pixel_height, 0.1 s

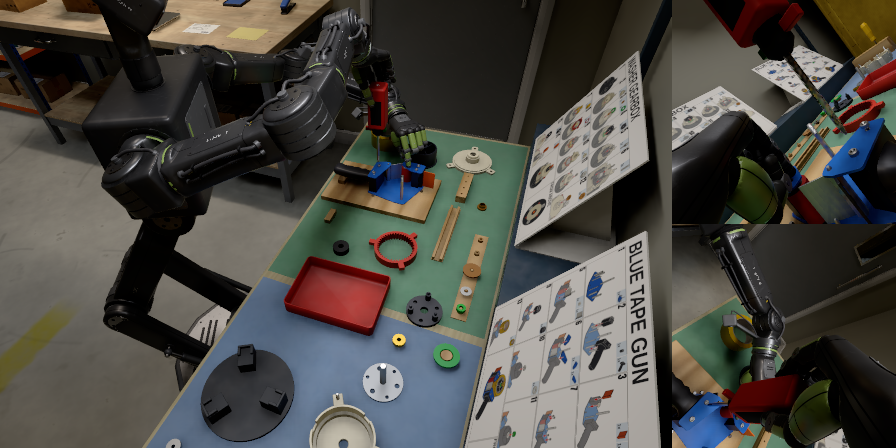R 55 518 949, 27 96 -7, 26 0 97, 35, tips 18 21 124, 21 71 126, 4 71 126, -12 71 121, -27 86 110. L 144 719 945, 18 76 -63, -20 65 73, 0, tips 21 -44 80, 17 -47 124, 6 -43 75, -10 -40 66, -22 -39 60. Base. Camera 799, -5 70 71, 100 7 0

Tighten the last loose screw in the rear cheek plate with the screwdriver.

R372095285499524499485t502544481i499475492m500486495r500495499l499500500 L407164072501500500500t500500500i502511495m500500500r500500500l500500500 B500500500
